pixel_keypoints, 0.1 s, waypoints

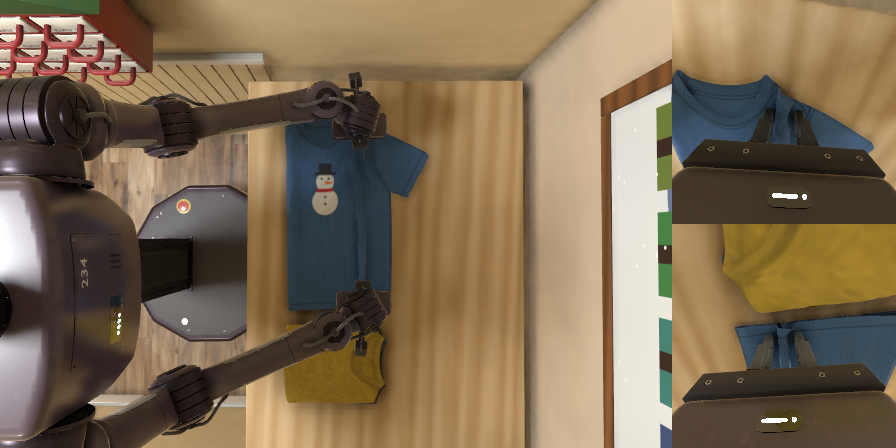R 59 166 1272, 2 2 100, -100 1 2, 30. L 51 -201 1283, 2 3 100, 100 -2 -2, 30. Base. Camera 2092, -2 -3 -100

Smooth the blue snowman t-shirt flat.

R523617502532608502513608502 L519351502528367502510367501 B500500500
